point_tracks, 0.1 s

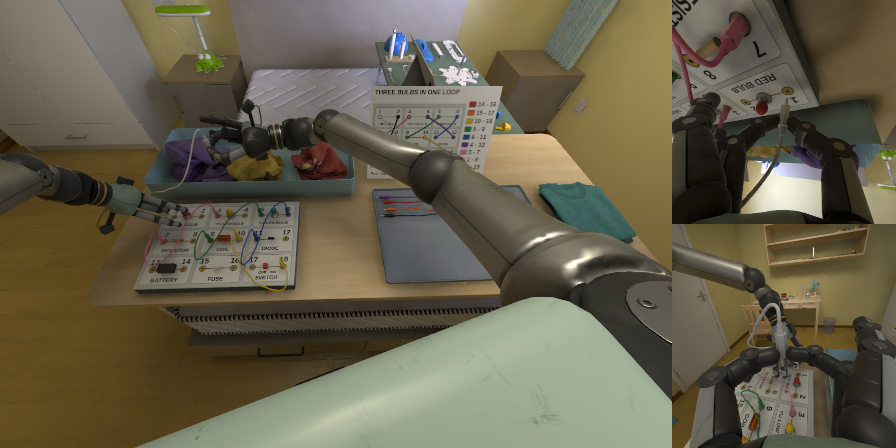R -304 -182 618, -97 20 -15, -25 -79 56, 5, tips 0 -13 129, 23 82 143, 0 9 130, -23 92 138. L -508 -49 763, 32 14 94, -86 -37 35, 4, tips 0 11 144, 23 -77 145, 0 -11 146, -23 -78 145. Base. Head -19 54. Camera 684, 0 -58 -81
0: (258.1, 138.9, 0.637)
1: (206.6, 149.6, 0.611)
2: (206.9, 143.1, 0.625)
3: (0.000, -0.013, 0.129)
4: (0.023, 0.082, 0.143)
5: (0.000, 0.009, 0.130)
6: (-0.023, 0.092, 0.138)
10: (115.7, 196.3, 0.650)
11: (158.5, 204.7, 0.767)
12: (163.7, 207.5, 0.759)
13: (0.000, 0.011, 0.144)
14: (0.023, -0.077, 0.145)
15: (0.000, -0.011, 0.146)
16: (-0.023, -0.078, 0.145)
base: (0.000, 0.000, 0.000)
head: (-0.323, 0.944)

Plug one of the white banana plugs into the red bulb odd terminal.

0: (258.2, 138.9, 0.637)
1: (206.8, 149.0, 0.613)
2: (207.0, 143.7, 0.624)
3: (0.000, -0.011, 0.127)
4: (0.023, 0.082, 0.144)
5: (0.000, 0.004, 0.126)
6: (-0.023, 0.091, 0.139)
10: (116.9, 196.7, 0.655)
11: (160.0, 205.9, 0.770)
12: (164.2, 208.2, 0.763)
13: (0.000, -0.011, 0.132)
14: (0.023, -0.078, 0.145)
15: (0.000, 0.023, 0.125)
head: (-0.321, 0.944)
